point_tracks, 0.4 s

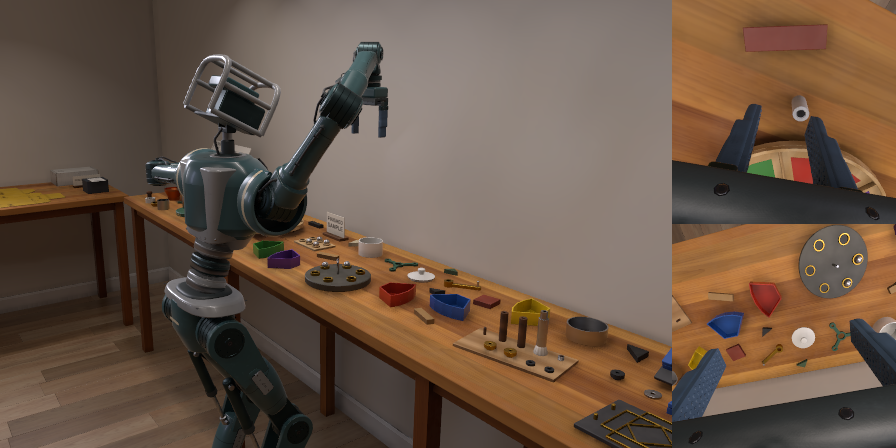R 90 -259 1729, -1 97 25, -58 -21 79, 110. L -372 -13 2397, 0 97 24, -71 -17 69, 40. Base. Camera 1530, 0 -97 -25
0: (368.1, 86.1, 1.699)
1: (382.2, 132.3, 1.678)
2: (353.2, 128.1, 1.780)
10: (237.6, 189.1, 2.368)
11: (234.1, 218.3, 2.418)
12: (243.5, 221.0, 2.377)
base: (0.000, 0.000, 0.000)

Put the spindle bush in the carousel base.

0: (368.1, 86.2, 1.699)
1: (382.3, 132.4, 1.678)
2: (353.3, 128.2, 1.781)
10: (233.4, 188.4, 2.387)
11: (229.8, 217.3, 2.438)
12: (239.1, 220.0, 2.397)
